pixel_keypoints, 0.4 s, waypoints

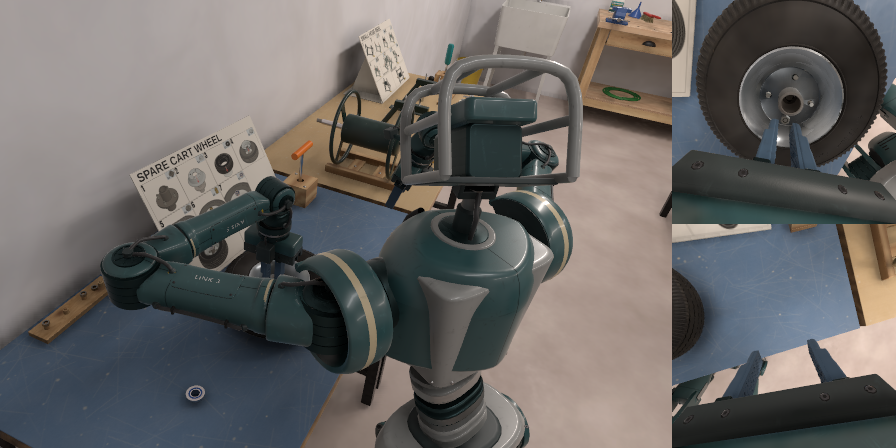R 147 -70 1263, -28 63 72, 46 -57 68, 64. L -136 118 1112, -9 82 56, 92 28 -26, 17. Base. Camera 844, 10 -82 -56

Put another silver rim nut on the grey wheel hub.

R579402500 L405491480412567478399555484 B500500500
